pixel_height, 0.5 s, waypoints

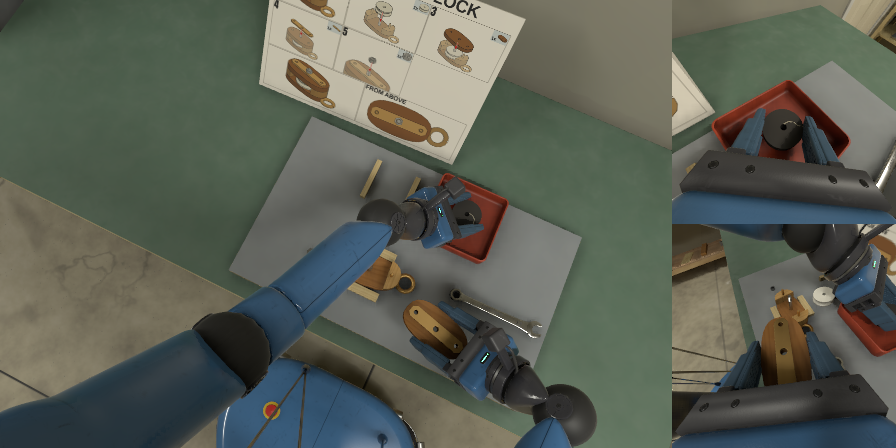R 160 831 49, -61 59 52, 65 0 76, 62. L 246 901 256, 77 60 24, 30 0 -95, 52. Base. Camera 950, 1 97 25, 100 -1 0

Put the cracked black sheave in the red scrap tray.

R432327119500500500490 L466214043500500500512 B500500500
